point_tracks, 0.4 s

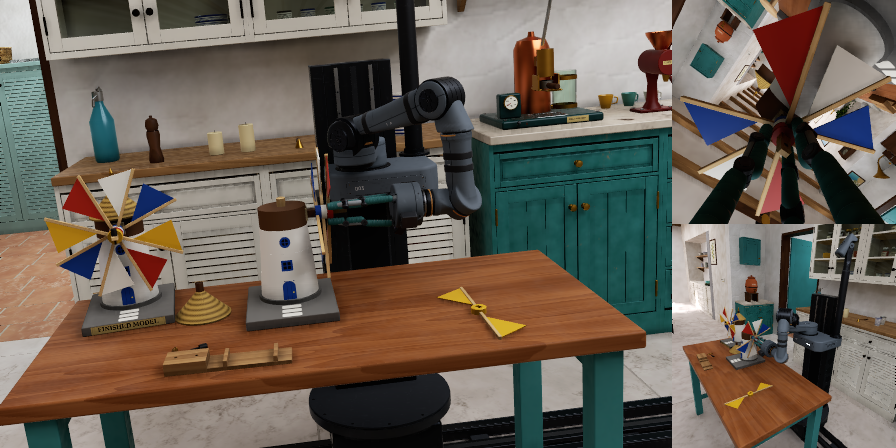R -7 -29 1675, -99 9 -8, 8 99 10, 31. Base. Camera 583, -9 -97 -24
0: (384.5, 205.5, 1.684)
1: (331.1, 198.8, 1.672)
2: (333.0, 221.3, 1.677)
base: (0.000, 0.000, 0.000)

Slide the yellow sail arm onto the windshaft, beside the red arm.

0: (384.5, 205.5, 1.684)
1: (330.9, 195.9, 1.672)
2: (333.2, 224.1, 1.678)
